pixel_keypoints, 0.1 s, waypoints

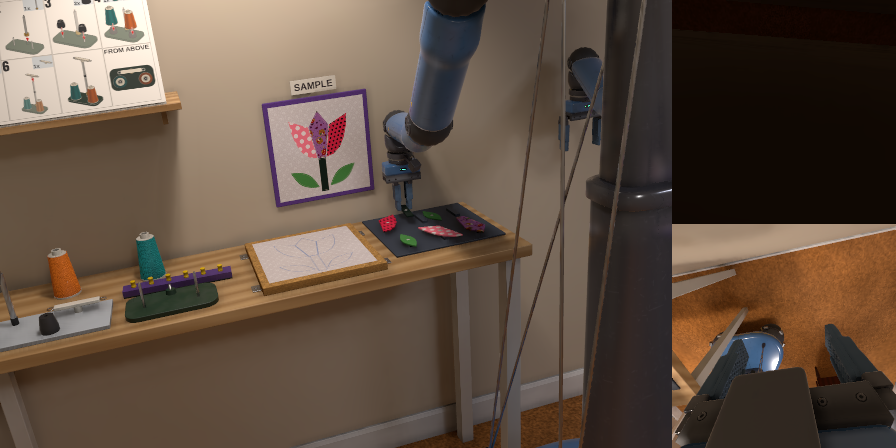R 682 -225 1763, 10 93 35, 96 -19 22, 94. L 185 -53 1733, 11 93 35, 98 -15 11, 19. Base. Camera 614, -10 -93 -35

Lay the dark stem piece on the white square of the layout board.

R743314500724383500759374500 L555399480563462481552464481 B500500500
